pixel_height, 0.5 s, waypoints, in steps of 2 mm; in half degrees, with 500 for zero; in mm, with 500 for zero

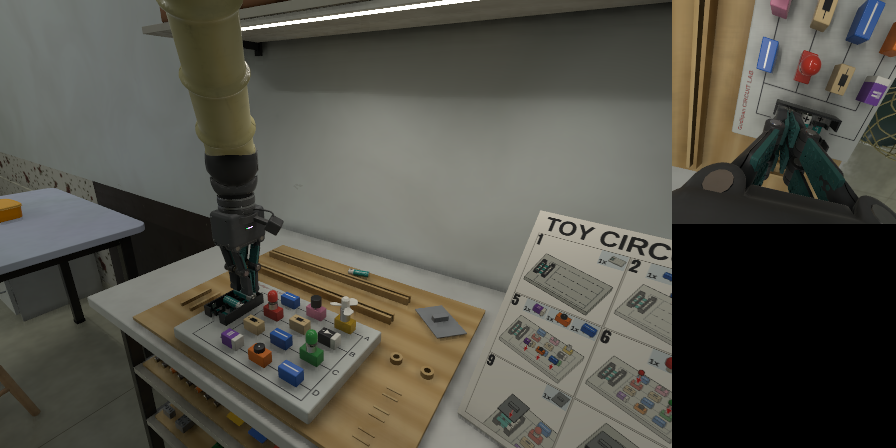R -170 336 580, 0 100 0, -57 0 -82, 2. Camera 1213, 0 35 94, 100 -1 0

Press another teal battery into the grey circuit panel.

R243287432500500500501
